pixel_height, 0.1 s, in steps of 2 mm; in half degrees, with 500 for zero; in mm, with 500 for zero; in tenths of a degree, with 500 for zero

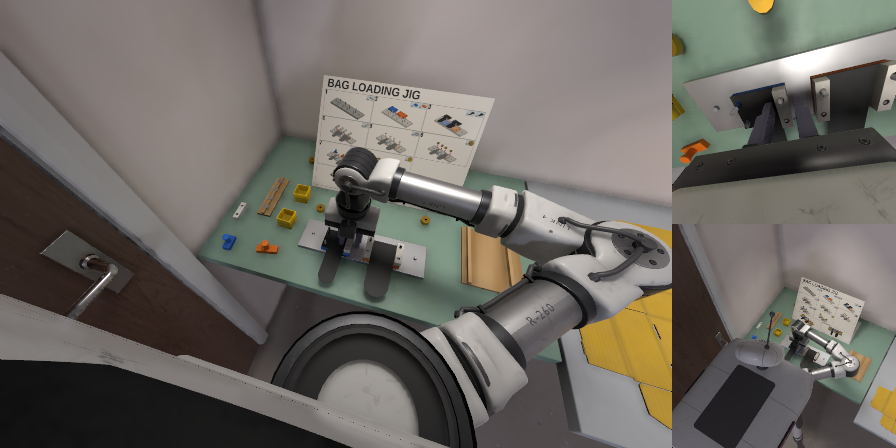R 34 517 328, -1 100 0, 96 0 -29, 28. Base. Camera 1375, 0 81 59, 100 0 0

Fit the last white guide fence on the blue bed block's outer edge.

R349239431 B500500500
